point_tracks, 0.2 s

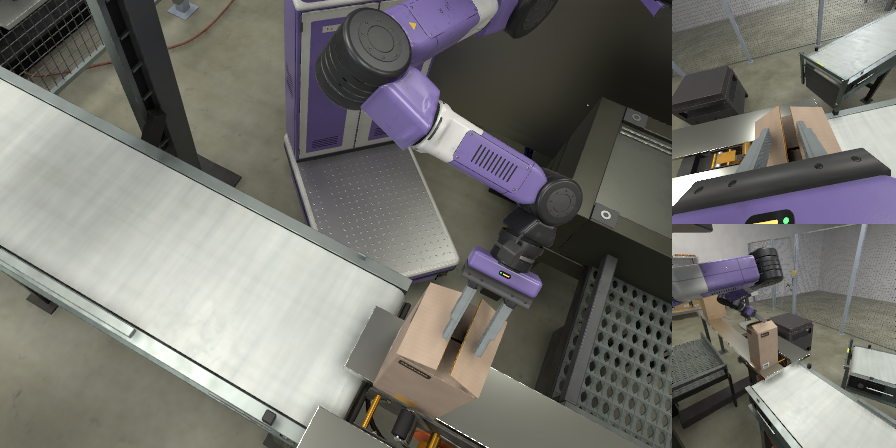R 208 187 819, -41 88 25, -88 -45 16, 44. Camera 1158, 8 -46 -88
0: (499.9, 275.1, 0.789)
1: (481.8, 348.0, 0.814)
2: (445.5, 328.6, 0.824)

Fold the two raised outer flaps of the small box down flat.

0: (493.5, 277.2, 0.804)
1: (475.9, 348.8, 0.828)
2: (440.3, 329.7, 0.838)
